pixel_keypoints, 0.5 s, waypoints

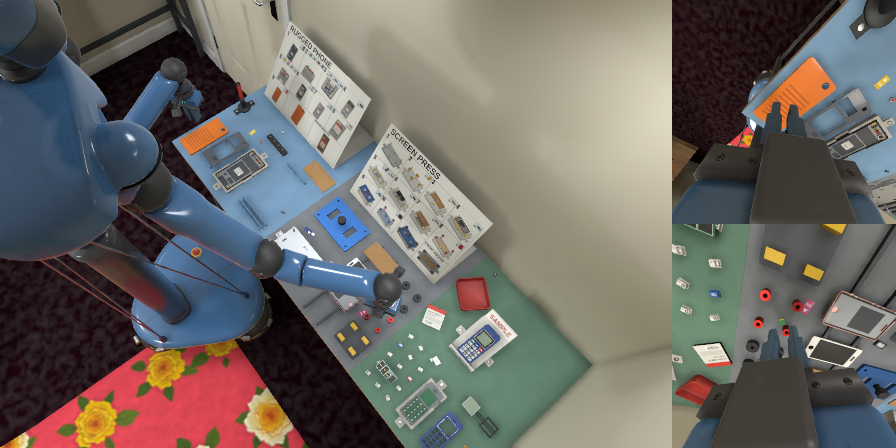R 127 250 1354, -1 40 92, -93 -34 14, 15. L -492 -376 1600, 0 40 92, 96 27 -12, 12. Base. Camera 1407, 0 -40 -92

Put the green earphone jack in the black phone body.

R544620535545637532535630532 L348304500 B500500500
